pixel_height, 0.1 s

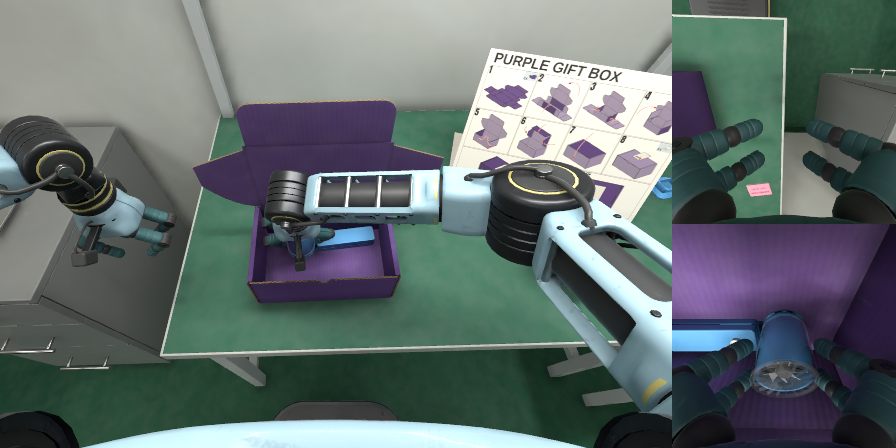R -74 586 353, -4 95 31, -99 0 -14, 57, tips 19 -37 121, 19 37 122, -19 38 122, -19 -37 122. L -328 492 271, 0 100 0, -100 0 -4, 37, tips 19 27 111, 19 -26 111, -19 -27 111, -19 27 111. Base. Head 0 57. Camera 641, 0 84 54, 100 0 0

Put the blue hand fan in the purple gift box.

R299233055500500500510t500496509i500505509m500506508r500494508 L142246149500500500501t500500500i500499500m500500500r500501500 B500500500
